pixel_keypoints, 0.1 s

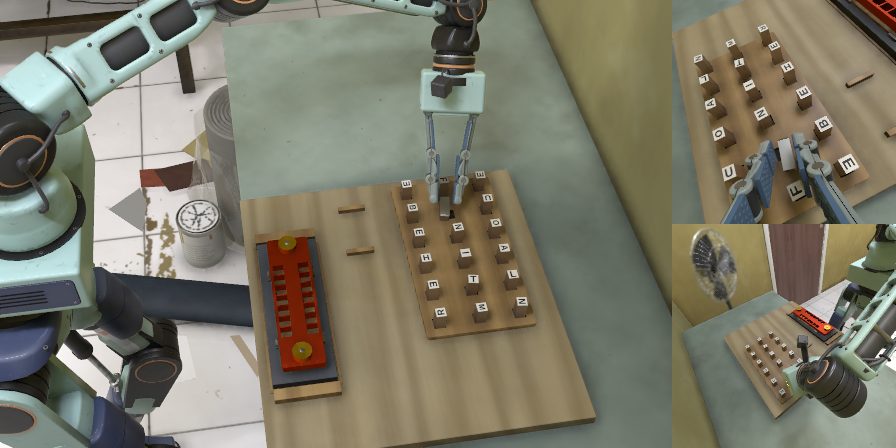R 171 -54 1436, -3 97 25, -100 -5 5, 23. Base. Camera 1162, 0 -62 -78

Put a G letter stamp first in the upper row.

R613336503 B500500500
